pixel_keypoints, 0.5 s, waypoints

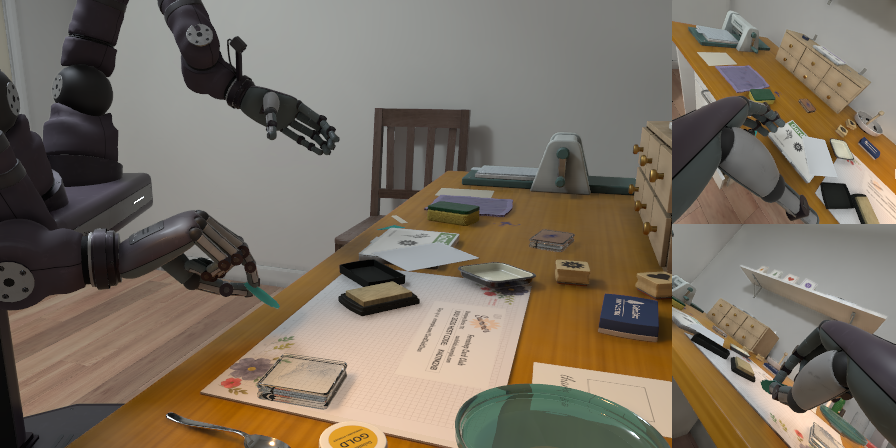R -107 71 722, 76 54 37, 59 -81 -1, 0, tips 16 36 140, 15 47 141, 7 36 73, -9 34 64, -22 33 57. L -59 -156 1082, 47 69 -56, -78 3 -62, 114, tips 15 24 137, 21 -109 141, 4 -109 141, -13 -110 136, -28 -111 118. Camera 307, -1 -97 -24

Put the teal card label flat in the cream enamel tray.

R475448624540537603549520602t500504499i500496498m500500500r500500500l500500500 L439312500435365500495372500
